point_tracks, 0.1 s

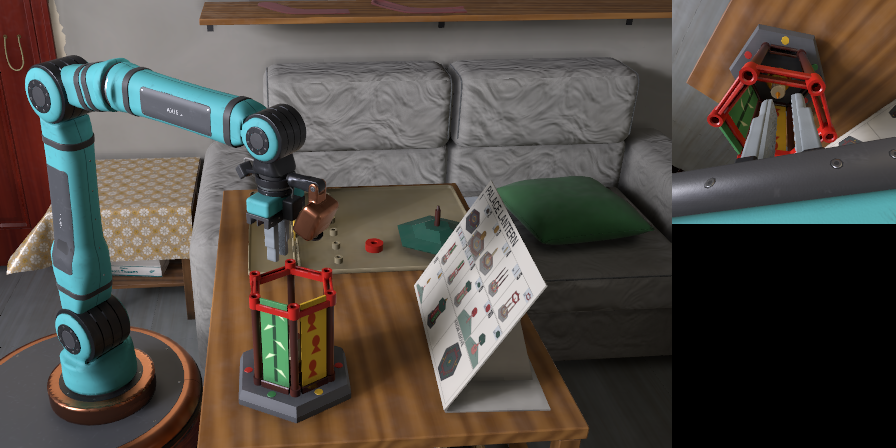R -104 48 1374, -1 89 46, 53 -38 76, 17. Base. Camera 931, 0 -89 -46
0: (274.9, 189.0, 1.319)
1: (270.6, 254.3, 1.360)
2: (282.6, 245.8, 1.388)
base: (0.000, 0.000, 0.000)

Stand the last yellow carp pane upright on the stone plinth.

0: (277.1, 175.9, 1.376)
1: (272.0, 238.6, 1.418)
2: (285.4, 231.3, 1.444)
